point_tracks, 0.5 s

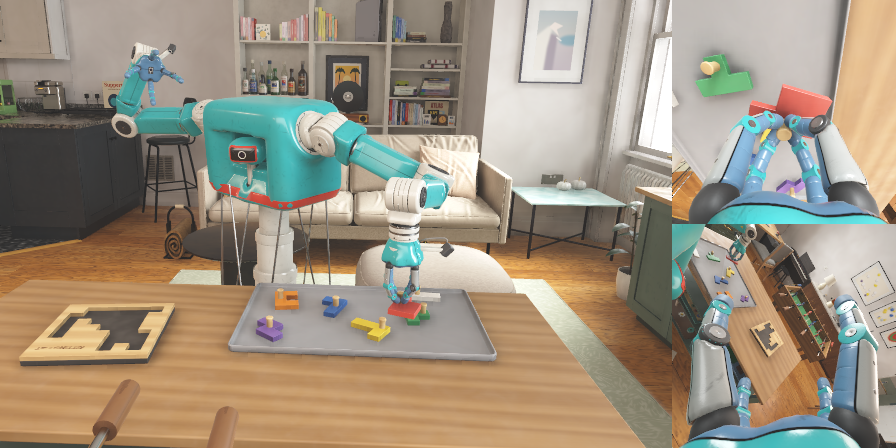R -518 -417 1508, 40 53 -75, -89 2 -46, 126, tips 0 -73 123, 72 0 123, 0 72 123, -72 0 123. L 133 149 1089, -1 96 27, 61 22 -76, 7, tips 0 10 123, 10 0 123, 0 -10 122, -10 0 123. Base. Camera 533, 2 -96 -27
0: (147.9, 64.1, 1.598)
1: (179.7, 79.5, 1.541)
2: (126.1, 74.3, 1.475)
3: (0.000, -0.073, 0.123)
4: (0.072, 0.000, 0.123)
5: (0.000, 0.072, 0.123)
6: (-0.072, 0.000, 0.123)
10: (402.4, 239.9, 1.057)
11: (404.2, 297.5, 1.079)
12: (395.0, 293.3, 1.100)
13: (0.000, 0.010, 0.123)
14: (0.010, 0.000, 0.123)
15: (0.000, -0.010, 0.122)
16: (-0.010, 0.000, 0.123)
base: (0.000, 0.000, 0.000)

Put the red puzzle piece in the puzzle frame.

0: (147.8, 64.1, 1.598)
1: (179.5, 79.4, 1.541)
2: (125.9, 74.3, 1.474)
10: (329.6, 235.7, 1.073)
11: (330.6, 292.3, 1.096)
12: (327.1, 288.8, 1.114)
13: (0.000, -0.006, 0.113)
14: (-0.013, 0.000, 0.107)
15: (0.000, 0.012, 0.107)
16: (0.013, 0.000, 0.107)
